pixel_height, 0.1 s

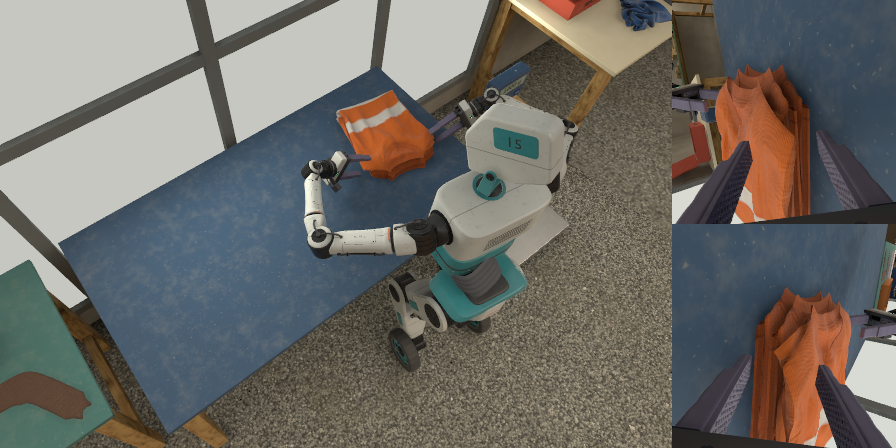R 441 1625 1329, -79 50 -35, -47 -87 -17, 70. L 147 1625 1174, 74 50 46, -40 87 -30, 70. Base. Camera 1684, 2 87 49, 100 -3 0

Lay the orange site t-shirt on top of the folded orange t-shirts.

R432135060500500500500 L363164060500500500500
